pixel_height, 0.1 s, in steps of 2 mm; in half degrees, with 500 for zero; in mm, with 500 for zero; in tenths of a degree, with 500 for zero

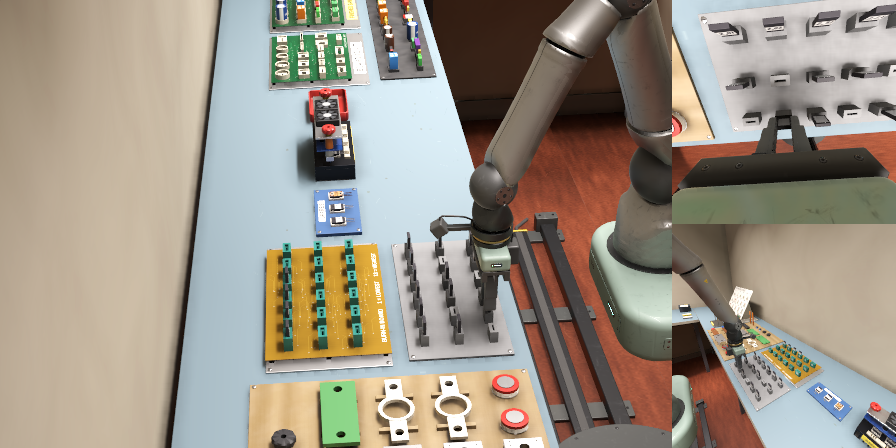R 216 1134 1548, 0 100 0, -5 0 100, 19. Base. Camera 1984, -2 53 85, 100 4 0

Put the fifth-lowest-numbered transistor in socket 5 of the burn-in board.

R488294428500500500481 B500500500
